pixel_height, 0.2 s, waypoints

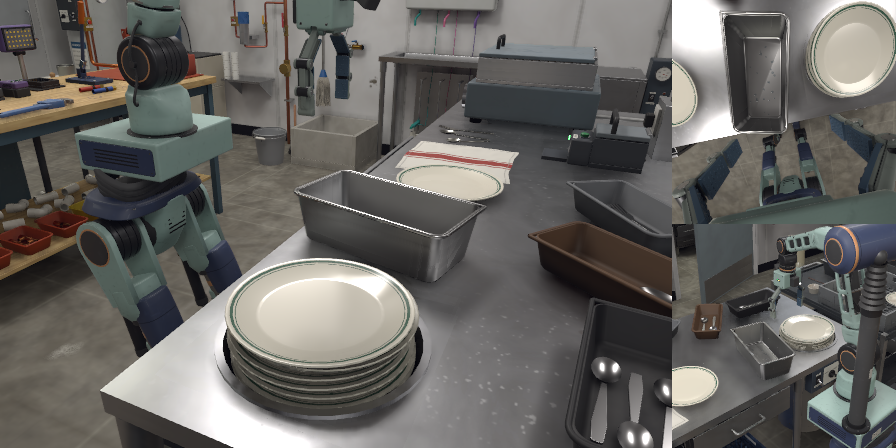R -15 177 852, 0 100 0, -38 0 -93, 138. Camera 445, 1 42 91, 100 -1 0

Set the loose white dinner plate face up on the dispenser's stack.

R325105268500500500497
